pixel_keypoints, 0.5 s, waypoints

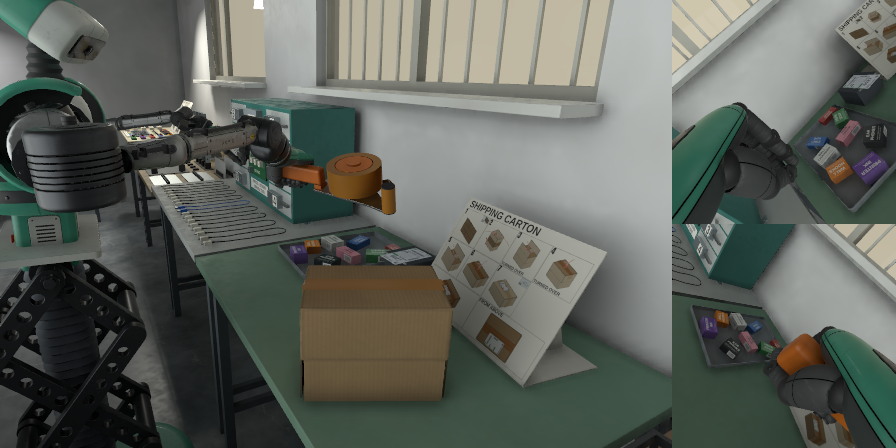R -98 -66 987, 9 81 58, 32 -58 75, 0, tips 40 70 99, 20 36 77, 6 34 77, -7 30 76, -18 28 75. L -294 -197 1413, 41 86 30, -91 41 8, 0, tips 15 -41 124, 21 -51 126, 4 -49 125, -12 -51 122, -28 -90 109. Base. Camera 574, 1 -95 -31

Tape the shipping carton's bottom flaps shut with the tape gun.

R445377502453456501456449501t497518483i500499493m500500494r500500495l502499494 L388352501403407501409403501t500497499i500503499m500501500r500500500l500500500 B500500500
